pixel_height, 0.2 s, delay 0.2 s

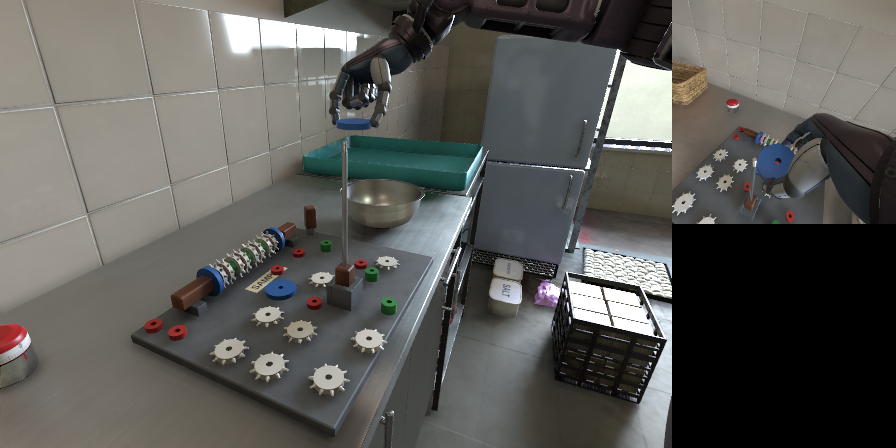R 26 73 539, -20 89 -41, -89 1 46, 30, tips 13 10 105, 13 68 105, 5 38 53, -9 35 47, -18 35 43. Base. Camera 372, 0 40 92, 100 1 0

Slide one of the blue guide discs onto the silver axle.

R351119298500500500485t501516498i501485498m500500500r500500500l500499501 B500500500
